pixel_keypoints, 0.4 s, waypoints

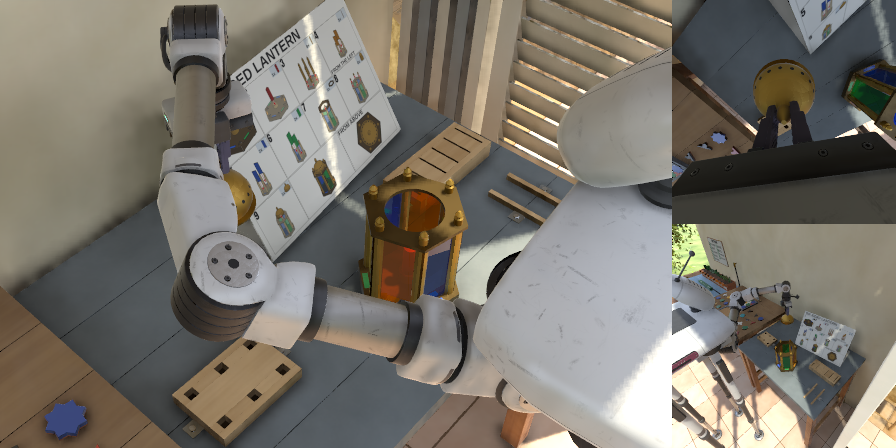R -173 -82 1246, -1 70 72, 91 -30 30, 17. Base. Camera 1123, 1 -69 -72

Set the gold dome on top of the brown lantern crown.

R438293489437401490446390490
